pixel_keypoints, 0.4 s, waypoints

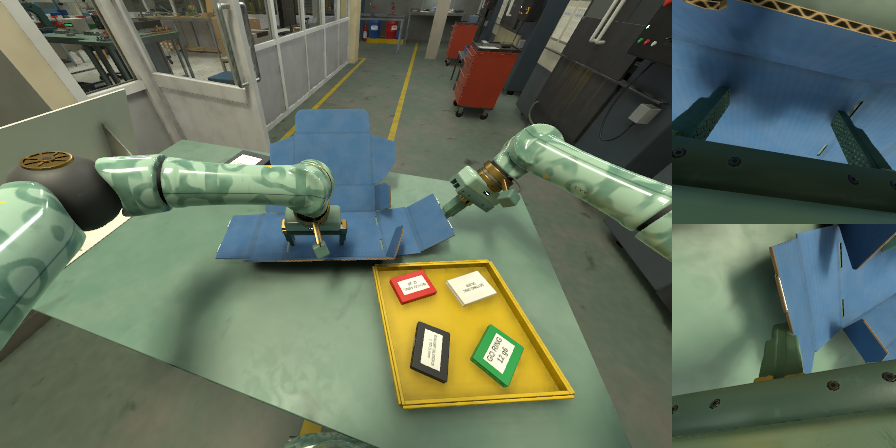R 262 -19 556, -54 60 59, -84 -37 -40, 0. L -47 40 551, 0 49 87, -100 1 -1, 110. Base. Head 0 46. Camera 440, 0 -70 -72

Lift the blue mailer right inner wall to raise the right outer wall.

R642424472597478471592474470 L476490518453527515507526513 B500500500 E501500
